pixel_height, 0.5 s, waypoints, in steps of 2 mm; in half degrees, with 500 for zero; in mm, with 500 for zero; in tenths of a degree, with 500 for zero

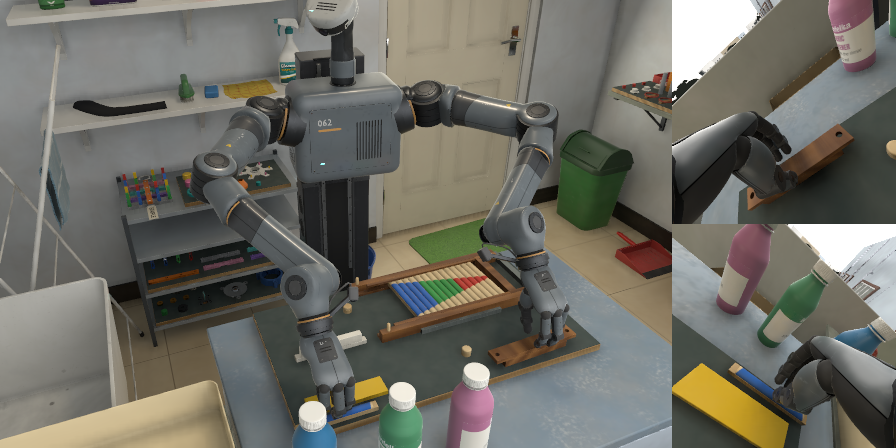R -16 805 714, -1 100 -1, 36 -1 -93, 4, tips 17 37 124, 24 57 124, 6 57 124, -13 40 67. L 384 801 881, 0 100 0, -38 0 92, 25, tips 17 -26 124, 25 -68 124, 6 -67 124, -13 -41 66. Base. Camera 1748, -1 52 86, 100 2 0

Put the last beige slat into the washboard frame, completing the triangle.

R340415461500500500499t500500499i500501500r500500500 L534333474500500500515t500508500i501492500m500492500r500500500 B500500500
